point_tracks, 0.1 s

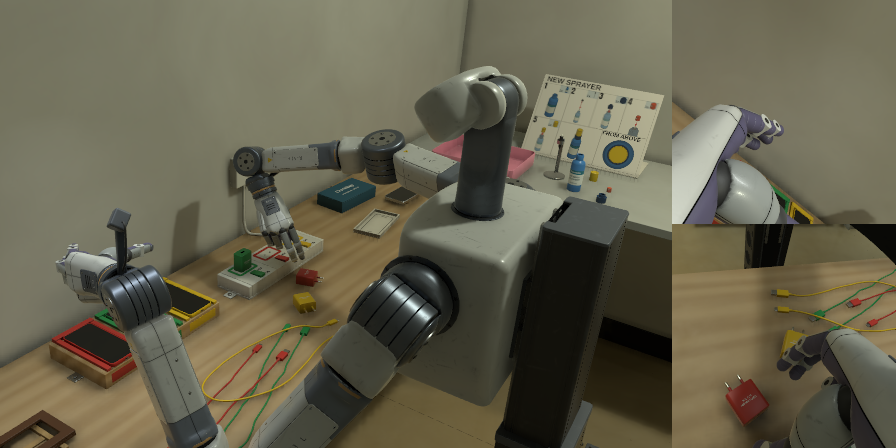R -102 52 1697, 26 75 60, 27 54 -80, 68, tips 15 5 124, 24 89 126, 6 88 125, -10 40 66, -22 39 60. L -358 42 1131, 4 -24 97, 100 -6 -6, 96, tips 15 12 123, 21 -106 124, 4 -106 125, -13 -107 122, -28 -104 102. Base. Camera 894, 5 -90 -44
0: (276.3, 205.9, 1.625)
1: (288.1, 234.5, 1.732)
2: (296.5, 255.4, 1.662)
3: (0.015, 0.005, 0.124)
4: (0.024, 0.089, 0.126)
5: (0.006, 0.088, 0.125)
6: (-0.010, 0.040, 0.066)
7: (-0.022, 0.039, 0.060)
10: (78.9, 272.7, 1.015)
11: (144.6, 247.3, 1.128)
12: (72.9, 251.2, 1.135)
13: (0.015, 0.012, 0.123)
14: (0.021, -0.106, 0.124)
15: (0.004, -0.106, 0.125)
16: (-0.013, -0.107, 0.122)
17: (-0.028, -0.104, 0.102)
base: (0.000, 0.000, 0.000)

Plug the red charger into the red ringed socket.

0: (279.9, 205.4, 1.639)
1: (294.3, 236.9, 1.739)
2: (296.3, 257.2, 1.664)
3: (0.015, 0.006, 0.124)
7: (-0.021, 0.039, 0.059)
10: (78.8, 272.6, 1.015)
11: (144.5, 247.2, 1.128)
12: (72.8, 251.1, 1.135)
